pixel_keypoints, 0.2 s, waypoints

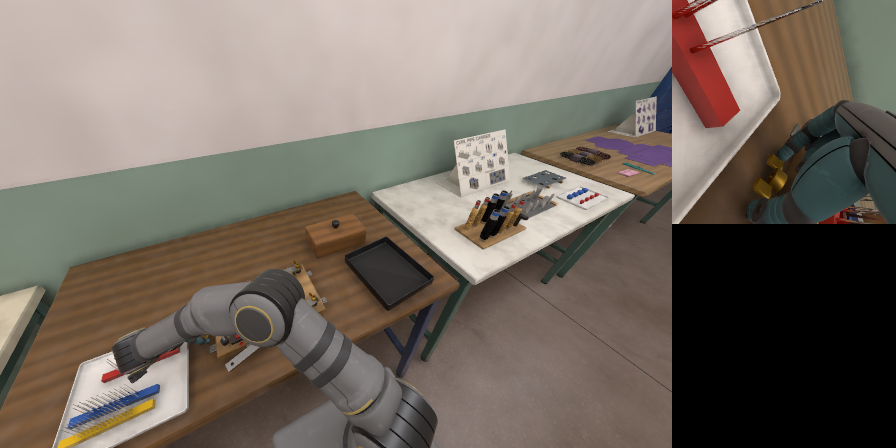R -362 297 655, 37 59 72, -46 -55 70, 26, tips 12 12 105, 12 65 105, 5 37 63. Base. Head -26 38. Camera 652, 0 -78 -62

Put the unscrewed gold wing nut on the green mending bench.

R331639500369668505368651496t501504500i500494500m500500500 B500500500
